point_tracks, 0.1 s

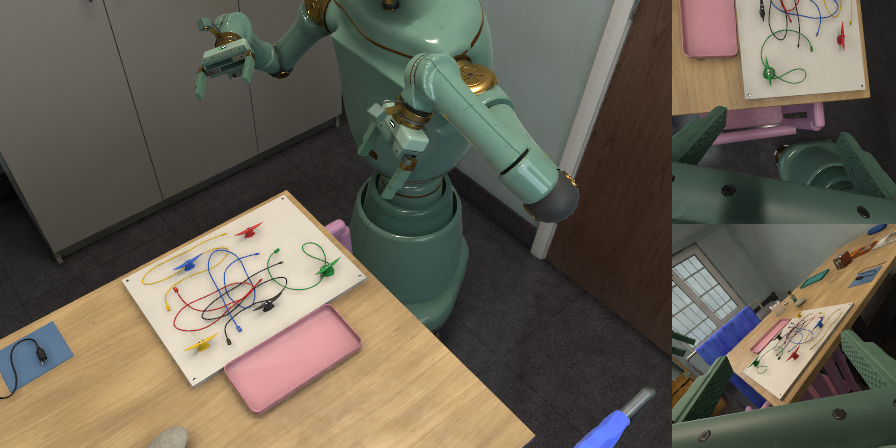R -253 -310 1425, -1 79 -62, -93 23 30, 110. L 75 -99 1186, -41 70 59, -34 -72 61, 110. Base. Camera 1030, -1 -67 -74
0: (227.9, 51.1, 1.499)
1: (247.6, 75.7, 1.405)
2: (196.8, 92.7, 1.445)
10: (406.1, 118.4, 1.115)
11: (362.8, 147.1, 1.225)
12: (389.1, 193.6, 1.146)
base: (0.000, 0.000, 0.000)

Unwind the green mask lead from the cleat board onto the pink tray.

0: (227.9, 51.2, 1.499)
1: (247.6, 75.8, 1.405)
2: (196.8, 92.7, 1.444)
10: (396.2, 123.9, 1.116)
11: (357.5, 159.4, 1.214)
12: (376.2, 191.5, 1.159)
